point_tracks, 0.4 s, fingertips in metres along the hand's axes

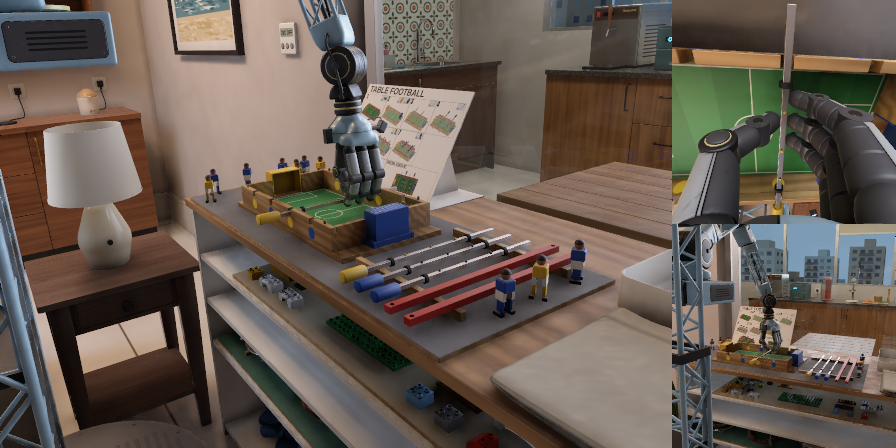R 43 -70 1266, 9 96 27, 53 18 -83, 6, tips 0 -16 176, 30 14 178, 0 13 179, -30 13 178. Base. Camera 420, -6 -94 -32
0: (349.6, 138.6, 1.234)
1: (351.0, 191.2, 1.277)
2: (357.6, 192.8, 1.255)
3 thumb: (0.000, -0.016, 0.176)
4 index: (0.030, 0.014, 0.178)
5 middle: (0.000, 0.013, 0.179)
6 ring: (-0.030, 0.013, 0.178)
base: (0.000, 0.000, 0.000)

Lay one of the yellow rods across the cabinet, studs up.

0: (349.7, 138.7, 1.234)
1: (349.7, 190.9, 1.282)
2: (359.0, 193.1, 1.251)
3 thumb: (0.000, -0.021, 0.176)
4 index: (0.030, 0.018, 0.178)
5 middle: (0.000, 0.019, 0.179)
6 ring: (-0.030, 0.019, 0.178)
